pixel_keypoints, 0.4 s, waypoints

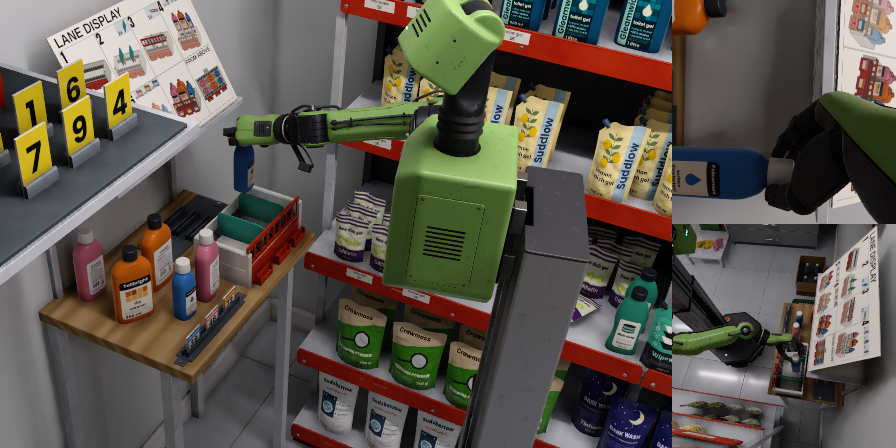R -208 -193 1912, -32 -1 95, -95 -6 -32, 26, tips 15 25 124, 24 65 125, 6 67 125, -10 43 55. Base. Camera 2125, 7 -81 -58

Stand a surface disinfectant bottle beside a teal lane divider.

R433358540429370537416367540t500516496i499492498m500493498r500500500 B500500500
